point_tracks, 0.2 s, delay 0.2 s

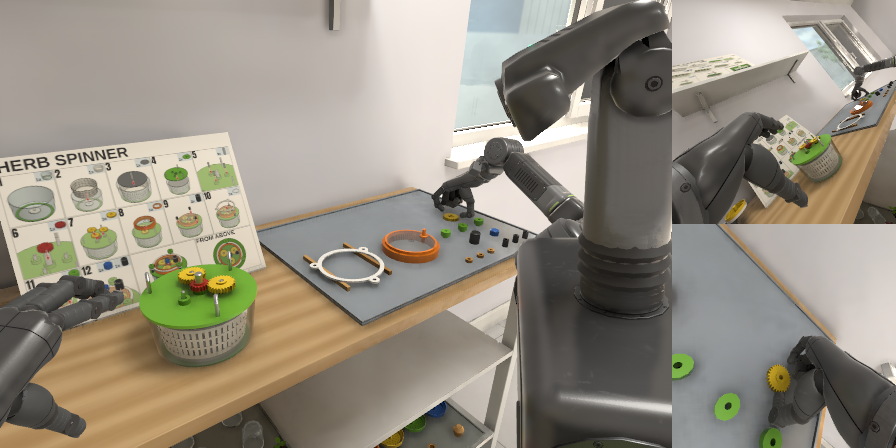R 317 -23 1193, -2 92 40, -72 -29 63, 30, tips 16 16 107, 16 78 107, 6 44 74, -10 40 66, -21 39 60. L -230 127 409, 10 29 95, -12 95 -27, 96, tips 15 12 123, 21 -106 124, 4 -106 125, -13 -107 122, -28 -104 102. Base. Camera 467, 2 -91 -40
0: (456.8, 172.5, 1.145)
1: (459.1, 217.3, 1.177)
2: (442.8, 212.2, 1.209)
3: (0.016, 0.016, 0.107)
4: (0.016, 0.078, 0.107)
5: (0.006, 0.044, 0.074)
6: (-0.010, 0.040, 0.066)
7: (-0.021, 0.039, 0.060)
10: (-22.9, 359.6, 0.295)
11: (72.5, 425.0, 0.393)
12: (106.5, 296.3, 0.425)
13: (0.015, 0.012, 0.123)
14: (0.021, -0.106, 0.124)
15: (0.004, -0.106, 0.125)
16: (-0.013, -0.107, 0.122)
17: (-0.028, -0.104, 0.102)
base: (0.000, 0.000, 0.000)

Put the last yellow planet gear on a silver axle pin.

0: (455.6, 177.5, 1.148)
1: (457.8, 222.1, 1.180)
2: (441.6, 216.9, 1.212)
4: (0.017, 0.077, 0.107)
7: (-0.021, 0.039, 0.059)
10: (-23.1, 359.7, 0.295)
11: (72.5, 425.1, 0.393)
12: (106.4, 296.4, 0.425)
